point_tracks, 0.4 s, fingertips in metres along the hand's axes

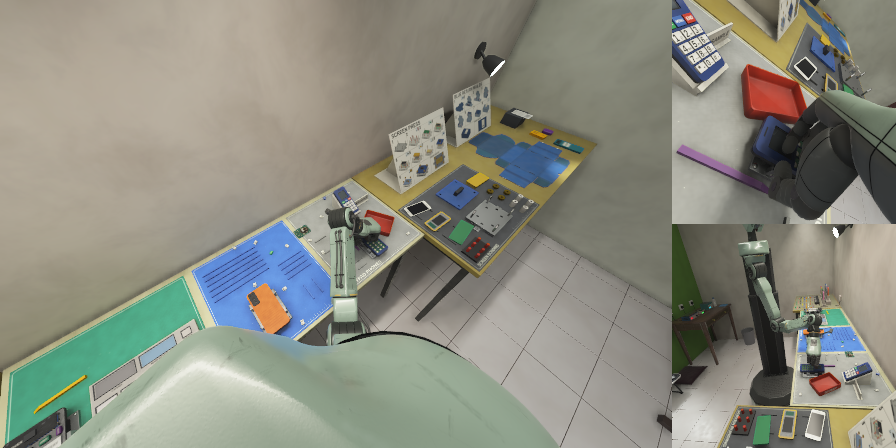R 115 68 929, 3 65 76, 83 -44 34, 4, tips 22 39 129, 24 73 131, 8 53 80, -13 50 71. Base. Head 40 52. Camera 805, 0 -62 -78
0: (364.8, 220.5, 0.838)
1: (360.3, 240.8, 0.925)
2: (364.9, 238.1, 0.933)
3 thumb: (0.022, 0.039, 0.129)
4 index: (0.024, 0.073, 0.131)
5 middle: (0.008, 0.053, 0.080)
6 ring: (-0.013, 0.050, 0.071)
base: (0.000, 0.000, 0.000)
head: (0.701, 0.901)

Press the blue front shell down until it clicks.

0: (366.6, 218.8, 0.833)
1: (361.4, 239.7, 0.919)
2: (367.0, 236.4, 0.929)
3 thumb: (0.022, 0.035, 0.129)
4 index: (0.023, 0.078, 0.131)
5 middle: (0.008, 0.053, 0.086)
6 ring: (-0.013, 0.049, 0.077)
